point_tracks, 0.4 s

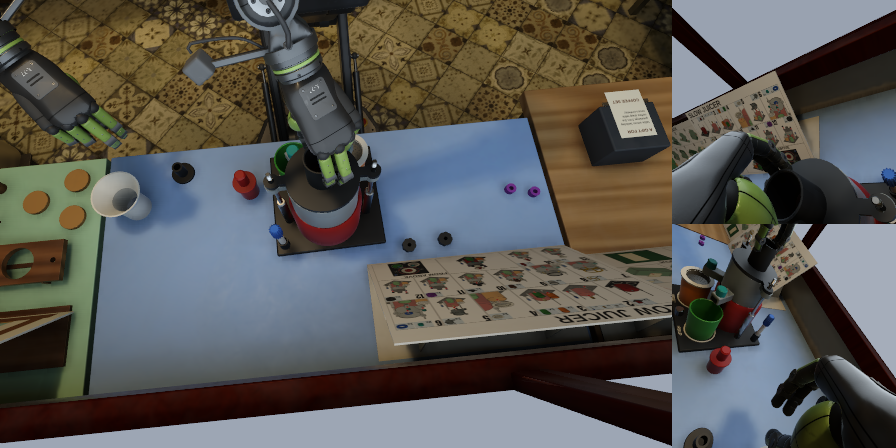R -374 -155 578, 3 29 96, 74 64 -22, 21, tips 15 29 124, 24 65 125, 6 65 125, -10 40 66, -21 39 59. L -24 -94 523, 1 30 96, -57 -78 25, 49, tips 15 -14 124, 24 -78 126, 7 -79 126, -10 -43 56, -22 -42 51. Base. Camera 1513, -2 -29 -96
0: (48.7, 78.6, 0.463)
1: (100.3, 121.5, 0.582)
2: (115.0, 135.9, 0.573)
3: (0.015, 0.029, 0.124)
4: (0.024, 0.065, 0.125)
5: (0.006, 0.065, 0.125)
6: (-0.010, 0.040, 0.066)
7: (-0.021, 0.039, 0.059)
10: (314.0, 111.4, 0.408)
11: (306.4, 142.9, 0.531)
12: (332.3, 177.1, 0.514)
13: (0.015, -0.014, 0.124)
14: (0.024, -0.078, 0.126)
15: (0.007, -0.079, 0.126)
16: (-0.010, -0.043, 0.056)
17: (-0.022, -0.042, 0.051)
base: (0.000, 0.000, 0.000)

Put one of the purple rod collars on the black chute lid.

0: (48.8, 78.6, 0.463)
1: (100.3, 121.5, 0.582)
2: (115.1, 136.0, 0.573)
4: (0.024, 0.065, 0.126)
5: (0.006, 0.064, 0.126)
10: (312.8, 101.9, 0.391)
11: (302.9, 133.6, 0.516)
12: (334.4, 175.0, 0.496)
13: (0.015, -0.009, 0.124)
14: (0.024, -0.084, 0.126)
15: (0.007, -0.085, 0.126)
16: (-0.010, -0.041, 0.063)
17: (-0.021, -0.040, 0.057)
